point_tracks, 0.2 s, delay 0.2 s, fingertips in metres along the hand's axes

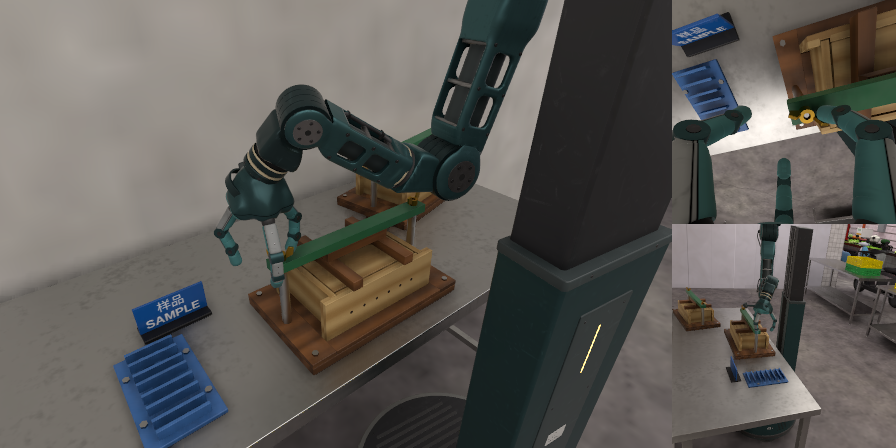R -109 57 672, 1 86 51, 99 6 -12, 87, tips 0 -51 153, 45 26 152, -45 26 152. Base. Camera 573, -2 -86 -51
0: (258.4, 191.0, 0.611)
1: (234.3, 256.5, 0.678)
2: (299.3, 260.9, 0.665)
3 thumb: (0.000, -0.051, 0.153)
4 index: (0.045, 0.026, 0.152)
5 middle: (-0.045, 0.026, 0.152)
base: (0.000, 0.000, 0.000)

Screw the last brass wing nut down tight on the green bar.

0: (255.7, 198.5, 0.592)
1: (230.7, 265.2, 0.659)
2: (298.8, 269.9, 0.646)
4 index: (0.047, 0.027, 0.152)
